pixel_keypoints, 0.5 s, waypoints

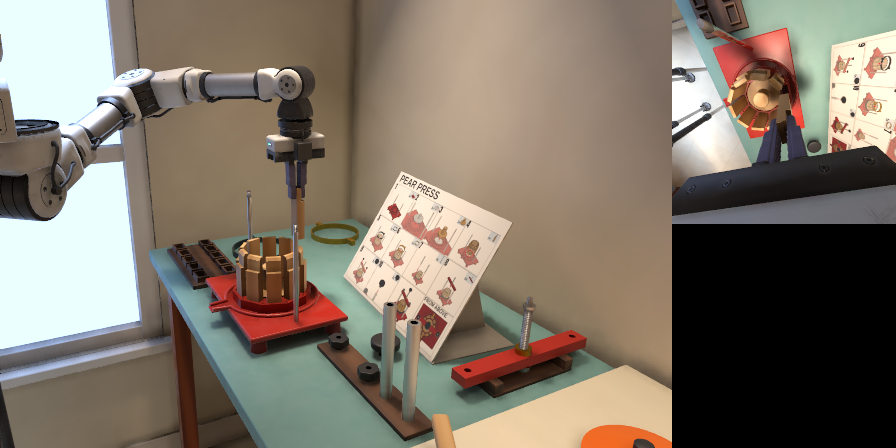R -83 -67 1189, -1 94 33, 88 -15 45, 10. Base. Camera 1349, 2 -95 -32

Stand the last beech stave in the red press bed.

R459412520456495520465493517 B500500500
